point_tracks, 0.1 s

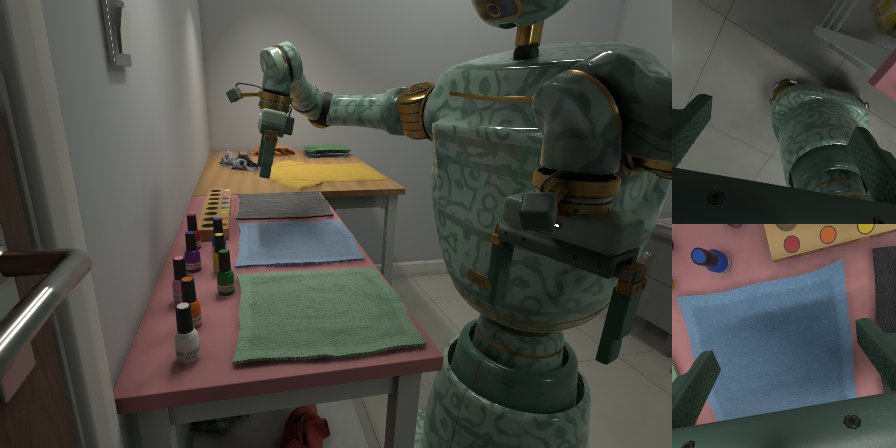R -155 -123 884, -22 94 27, -21 -31 93, 110. L 217 97 425, -1 95 32, -53 -28 80, 110. Base. Camera 1132, 2 -95 -32
0: (272.5, 109.0, 0.852)
1: (264.3, 171.7, 0.824)
2: (261.2, 160.5, 0.944)
10: (568.2, 205.3, 0.387)
11: (493.0, 291.1, 0.477)
12: (612.9, 350.4, 0.373)
base: (0.000, 0.000, 0.000)

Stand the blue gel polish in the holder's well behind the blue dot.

0: (269.7, 111.6, 0.846)
1: (260.6, 174.1, 0.823)
2: (258.1, 163.6, 0.932)
10: (568.1, 205.3, 0.387)
11: (492.9, 291.1, 0.478)
12: (612.8, 350.4, 0.373)
